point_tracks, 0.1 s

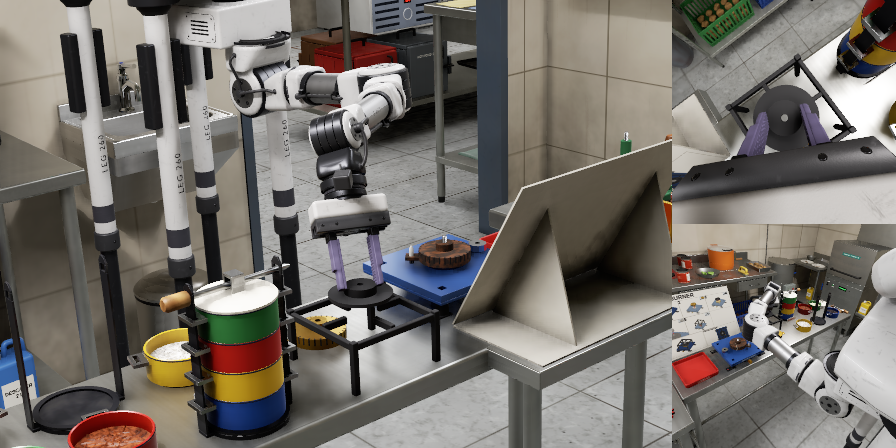R 35 82 1636, 16 97 -20, -97 12 -21, 44. Camera 760, -5 -94 -34
0: (345.4, 200.0, 1.660)
1: (379.9, 276.2, 1.643)
2: (337.5, 281.8, 1.629)

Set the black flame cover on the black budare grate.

0: (345.8, 201.7, 1.661)
1: (377.0, 278.3, 1.643)
2: (341.2, 283.1, 1.631)
